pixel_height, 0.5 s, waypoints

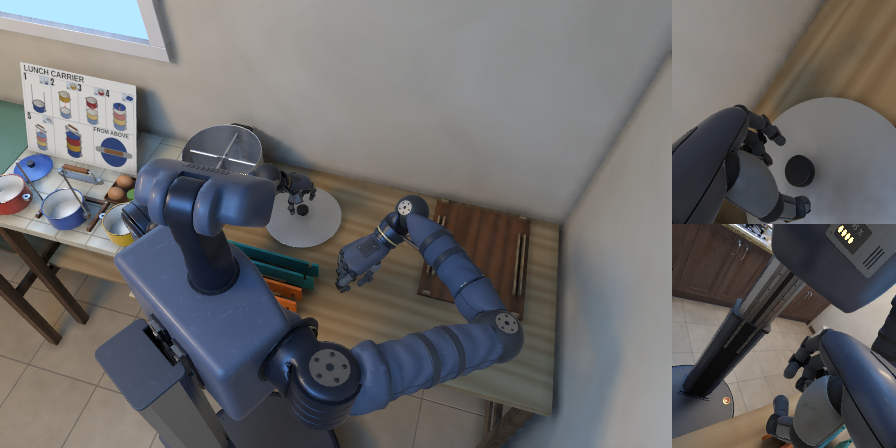R 49 1025 584, -22 97 -13, -82 -26 -51, 10, tips 17 29 107, 17 65 108, 6 43 74, -10 40 66, -21 39 59. L -89 1255 1010, 0 100 0, -71 0 -71, 43, tips 16 -6 125, 15 -85 125, 6 -43 74, -10 -40 66, -21 -39 60. Base. Camera 1325, 1 80 60, 100 -1 0

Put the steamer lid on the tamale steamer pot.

R351287300500500500501t500500500i500500500m500500500r500500500l499500500 L302208045500500500490t500495500i500510500m500500499r500500500l500500500 B500500500
